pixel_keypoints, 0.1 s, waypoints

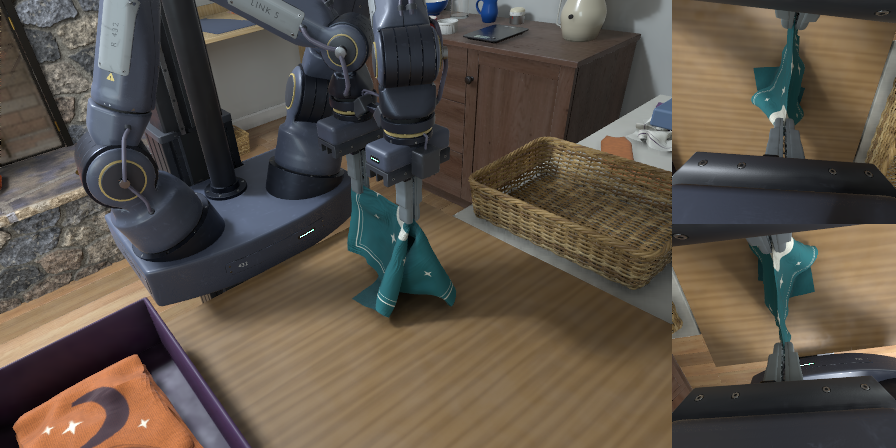R 40 -65 799, 10 82 56, -82 38 -42, 2. L 107 -17 714, 10 83 55, 82 -38 42, 2. Base. Camera 558, -10 -83 -55

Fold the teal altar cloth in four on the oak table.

R517334499528435498519440500 L571366498578476499565485497
